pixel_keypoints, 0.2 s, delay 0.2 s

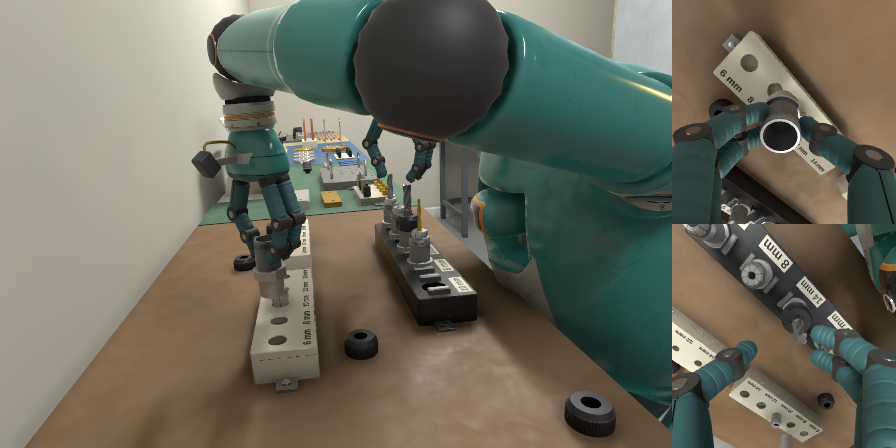R 104 -91 781, 6 96 28, 78 13 -61, 46, tips 0 -32 145, 12 31 147, -12 31 147. L -88 30 582, 8 96 26, -76 -11 64, 22, tips 0 19 145, 12 -20 147, -12 -20 147. Base. Camera 1175, -7 -96 -27

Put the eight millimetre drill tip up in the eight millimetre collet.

R516316573501418562537419578t500500500i500501500m500500500 L477380529481516524491523533t500485494i500512496m500513495 B500500500
